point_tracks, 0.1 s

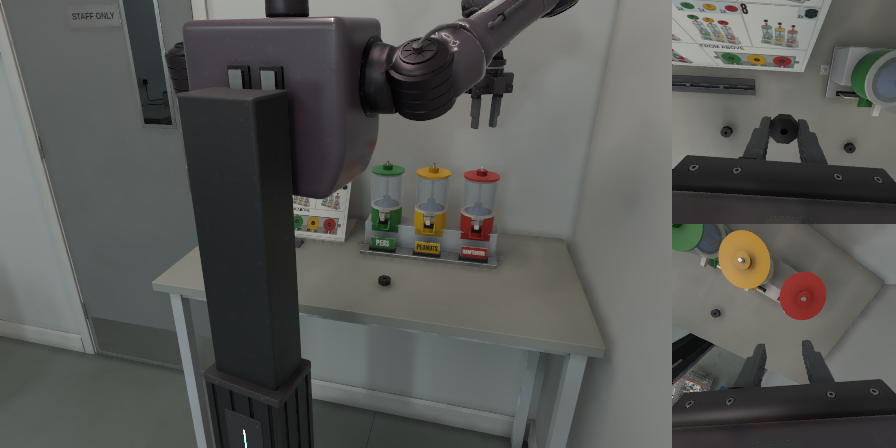R 371 -253 1162, 1 92 39, 94 -14 30, 43. L -34 -138 1345, 1 92 40, 95 11 -29, 31. Base. Camera 1491, -2 -92 -39
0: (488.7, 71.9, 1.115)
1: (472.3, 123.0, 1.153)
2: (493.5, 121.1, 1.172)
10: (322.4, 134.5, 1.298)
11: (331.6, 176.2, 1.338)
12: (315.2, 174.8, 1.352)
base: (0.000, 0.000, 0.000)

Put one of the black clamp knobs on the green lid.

0: (488.8, 72.0, 1.115)
1: (472.4, 123.0, 1.153)
2: (493.6, 121.2, 1.171)
10: (338.4, 126.3, 1.288)
11: (342.4, 168.3, 1.333)
12: (335.9, 167.7, 1.339)
